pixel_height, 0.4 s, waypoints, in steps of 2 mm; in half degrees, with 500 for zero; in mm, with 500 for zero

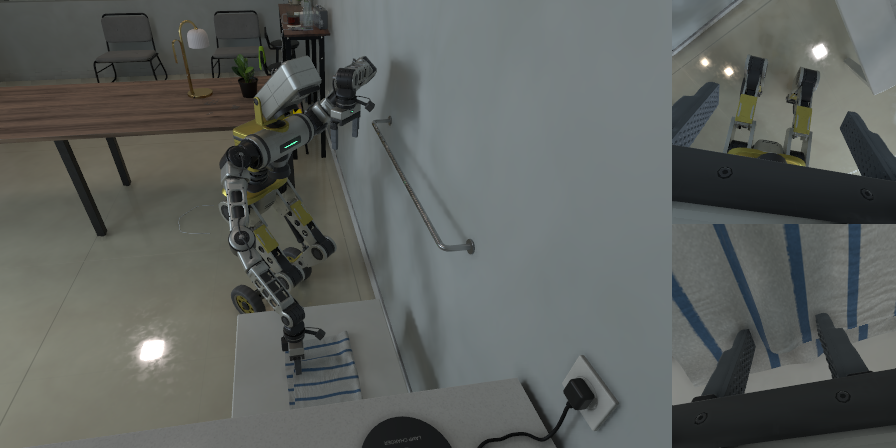R -124 1187 782, 3 99 -17, 17 -17 -97, 56. L 35 611 1283, 0 100 0, -59 0 -80, 110. Camera 1658, 0 61 79, 100 0 0

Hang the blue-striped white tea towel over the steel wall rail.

R297363234500500500501 L344139523500500500500
